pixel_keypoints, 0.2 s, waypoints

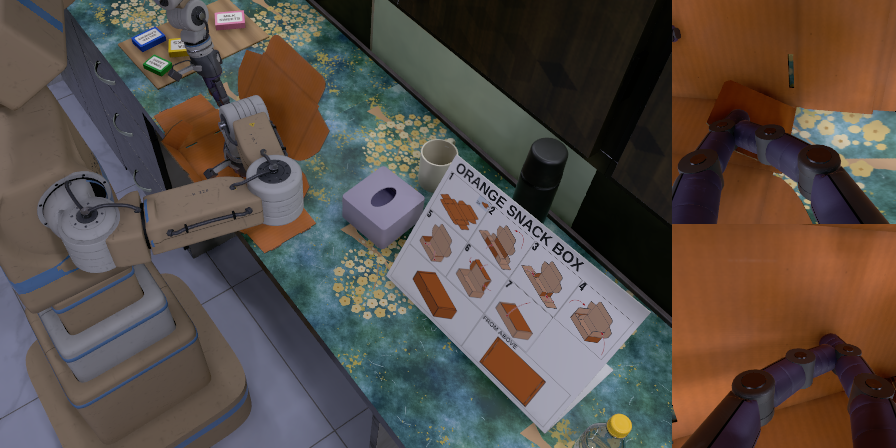R -218 -113 1572, -14 26 96, -58 -81 13, 0, tips 0 27 137, 0 34 156. L -266 -272 1629, 20 73 65, -56 -46 69, 0, tips 0 -25 136, 0 -33 157. Base. Camera 2006, 0 -60 -80

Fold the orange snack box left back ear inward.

R404400505407435504402424504t500505496i500466493 L376262503390326502394331502t500493494i500511500 B500500500
